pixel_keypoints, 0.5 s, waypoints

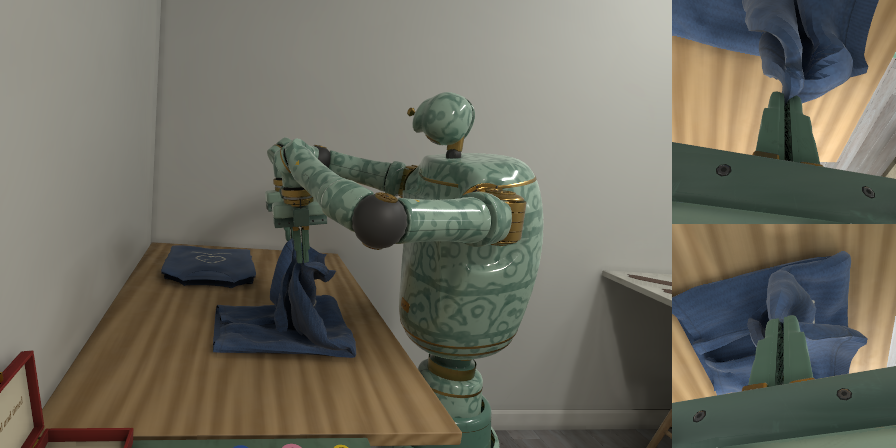R -119 30 1356, 5 97 23, 97 -10 23, 3. L -73 71 1127, 5 97 23, 98 -9 16, 3. Base. Camera 1319, 11 -98 -19

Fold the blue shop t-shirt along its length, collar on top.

R439455507441522508446521506 L450483486460564486453566487
